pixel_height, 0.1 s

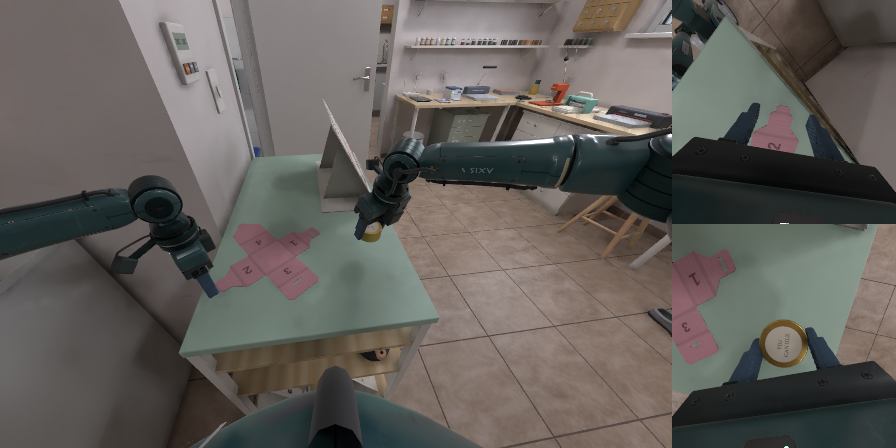R 84 358 422, -17 95 25, 84 0 54, 58. L -283 400 301, 0 100 1, -69 0 72, 65. Base. Head 0 39. Camera 442, 0 63 78, 100 0 0

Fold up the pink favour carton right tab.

R369228084500500500492 L208285022500500500472 B500500500 E500500
